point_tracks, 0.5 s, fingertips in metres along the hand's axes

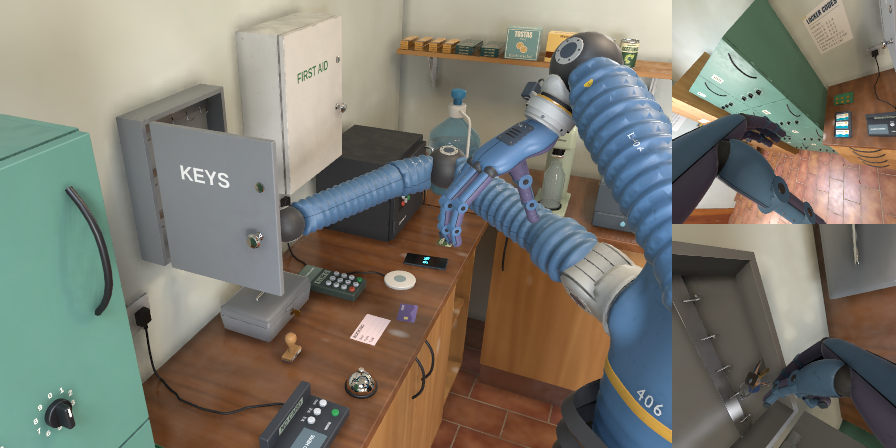R -345 20 1488, -97 -17 -15, -22 67 71, 1, tips 17 28 145, 16 54 141, 6 34 78, -8 31 69. L 218 0 841, 1 88 47, 94 -16 29, 116, tips 15 27 139, 23 -111 142, 6 -111 142, -11 -111 137. Camera 1092, -1 -88 -47
0: (243.8, 239.0, 1.506)
1: (195.7, 228.1, 1.481)
2: (195.2, 233.6, 1.496)
3 thumb: (0.017, 0.028, 0.145)
4 index: (0.016, 0.054, 0.141)
5 middle: (0.006, 0.034, 0.078)
6 ring: (-0.008, 0.031, 0.069)
10: (501.2, 141.4, 0.785)
11: (532.3, 214.9, 0.861)
12: (447.6, 230.9, 0.821)
13 thumb: (0.015, 0.027, 0.139)
14 index: (0.023, -0.111, 0.142)
15 middle: (0.006, -0.111, 0.142)
16 ring: (-0.011, -0.111, 0.137)

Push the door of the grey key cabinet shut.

0: (262.2, 241.4, 1.489)
1: (213.8, 230.3, 1.464)
2: (213.1, 236.0, 1.479)
3 thumb: (0.015, 0.027, 0.144)
4 index: (0.015, 0.056, 0.143)
5 middle: (0.006, 0.034, 0.081)
6 ring: (-0.008, 0.031, 0.070)
10: (501.4, 141.4, 0.785)
11: (532.4, 214.9, 0.861)
12: (447.7, 230.8, 0.821)
